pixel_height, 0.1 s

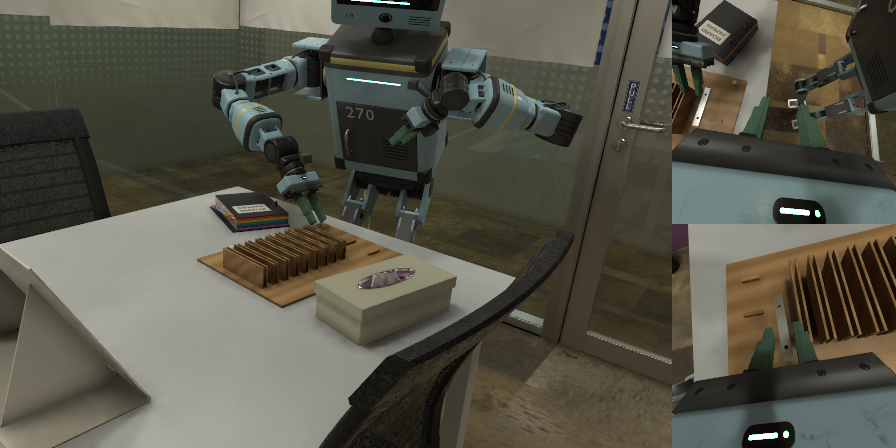R -14 504 1419, 51 72 -48, -67 -3 -75, 27. L 194 314 1558, -52 71 47, 68 1 74, 39. Base. Camera 576, 2 34 94, 100 -7 0

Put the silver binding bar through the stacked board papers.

R321223058500501500499 L399139262 B500500500
